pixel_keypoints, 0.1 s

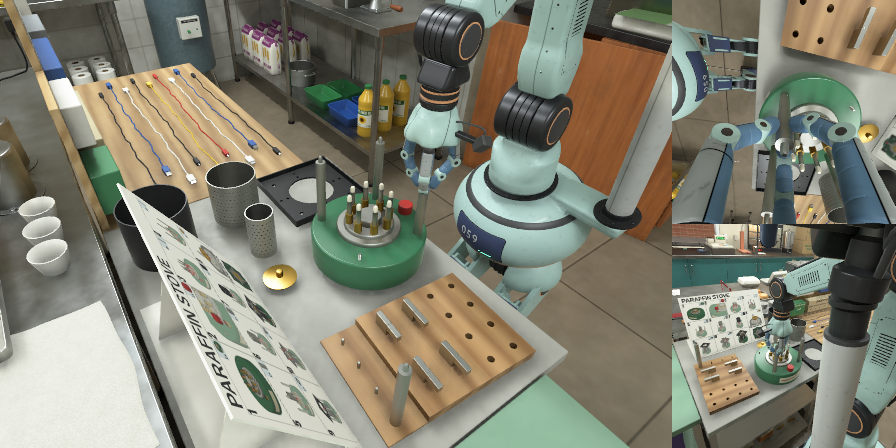R 159 -73 771, 0 77 64, -98 14 -16, 13, tips 0 -14 146, 13 7 145, -12 7 145. Base. Camera 627, 0 -77 -64

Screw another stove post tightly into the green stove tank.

R597345500593438493582436506t500509496i491495496m509493495 B500500500
